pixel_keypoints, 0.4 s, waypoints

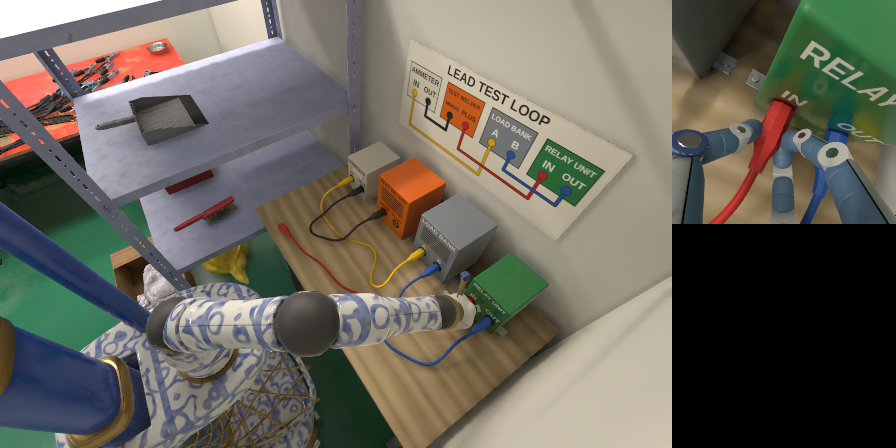R 359 239 863, 56 21 80, 52 67 -54, 10, tips 0 -30 145, 4 2 147, -5 2 147. Base. Camera 1708, -5 -61 -79

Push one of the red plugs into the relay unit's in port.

R616628499621616506635639492t500473499i505503500m497503500 B500500500
